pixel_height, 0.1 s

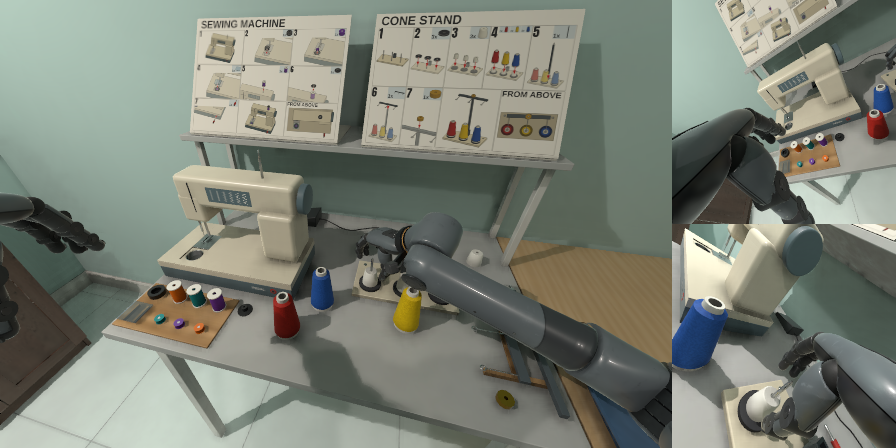R 91 444 481, -10 98 18, -51 -21 83, 62, tips 17 7 124, 27 86 125, 6 86 125, -13 41 66. L -315 210 204, 4 100 6, 13 5 -99, 96, tips 17 13 122, 29 -106 123, 6 -107 125, -18 -107 121. Base. Head -3 34. Camera 528, 0 56 83, 100 0 0

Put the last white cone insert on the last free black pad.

R378248126501503500501t500500500i500500500m500500500r500500500 L049277319 B500500500
